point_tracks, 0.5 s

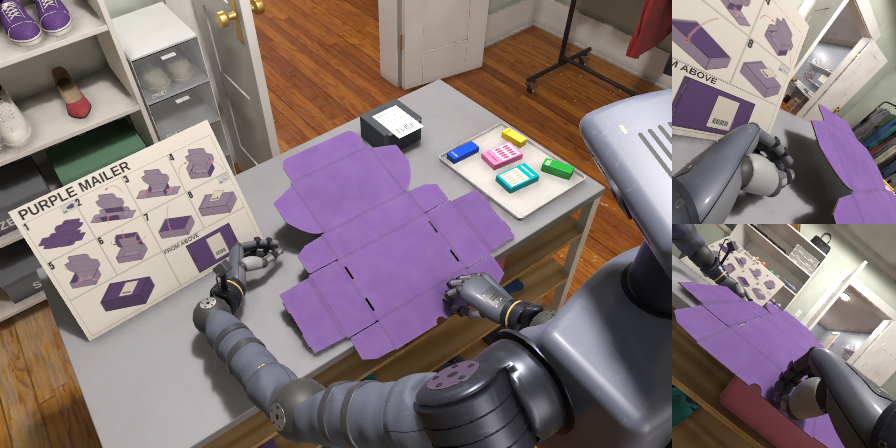R 237 163 1177, -31 27 91, -60 -80 3, 3, tips 16 38 124, 21 56 125, 4 57 125, -12 57 122, -28 59 109. L -131 53 1259, 82 -25 51, 55 59 -59, 4, tips 14 -37 124, 21 -56 125, 4 -56 125, -13 -57 122, -28 -59 109. Base. Camera 988, -8 -68 -73
0: (484.4, 294.2, 1.067)
1: (455.5, 308.3, 1.176)
2: (448.5, 299.0, 1.177)
3: (0.016, 0.038, 0.124)
4: (0.021, 0.056, 0.125)
5: (0.004, 0.057, 0.125)
6: (-0.012, 0.057, 0.122)
7: (-0.028, 0.059, 0.109)
10: (223.5, 263.5, 1.198)
11: (277.1, 250.9, 1.252)
12: (271.6, 244.0, 1.267)
13: (0.014, -0.037, 0.124)
14: (0.021, -0.056, 0.125)
15: (0.004, -0.056, 0.125)
16: (-0.013, -0.057, 0.122)
17: (-0.028, -0.059, 0.109)
base: (0.000, 0.000, 0.000)

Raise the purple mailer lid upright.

0: (484.3, 294.3, 1.068)
1: (456.2, 309.5, 1.177)
2: (447.6, 298.1, 1.178)
3: (0.015, 0.032, 0.126)
5: (0.004, 0.057, 0.126)
7: (-0.027, 0.059, 0.109)
10: (234.7, 256.7, 1.206)
11: (287.4, 244.5, 1.261)
12: (281.9, 237.8, 1.275)
13: (0.015, -0.037, 0.124)
14: (0.021, -0.057, 0.125)
15: (0.004, -0.057, 0.125)
17: (-0.027, -0.059, 0.109)
